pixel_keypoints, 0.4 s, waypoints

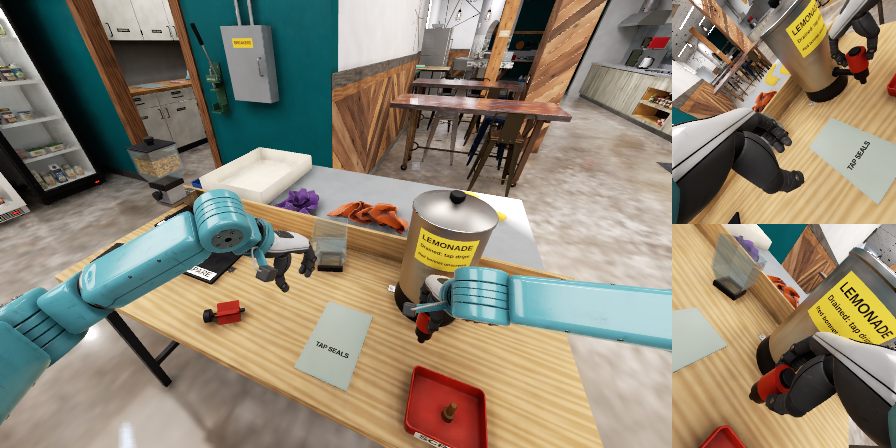R 196 194 543, -1 82 58, 19 -56 80, 35, tips 14 21 124, 25 71 125, 6 71 125. L -85 112 535, -1 81 58, -61 46 -65, 40, tips 15 -19 124, 24 -74 125, 7 -74 125. Base. Camera 1410, 0 -82 -58

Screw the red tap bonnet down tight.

R605576501584641529598630474t505520495i498489497m500490497 L453510500447593496470565504t500500500i500500500m500499500
